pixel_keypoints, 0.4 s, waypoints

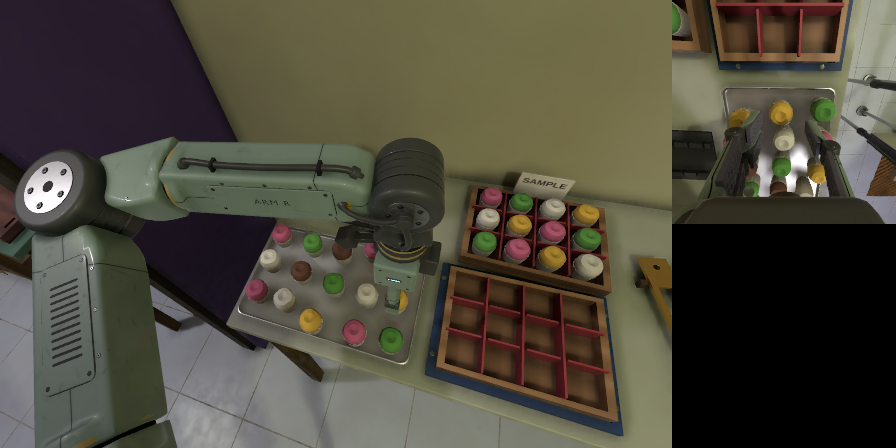R 97 100 507, 12 55 82, -31 81 -50, 54. Base. Camera 584, -12 -56 -82

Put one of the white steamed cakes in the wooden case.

R531533541528557536539619529 B500500500
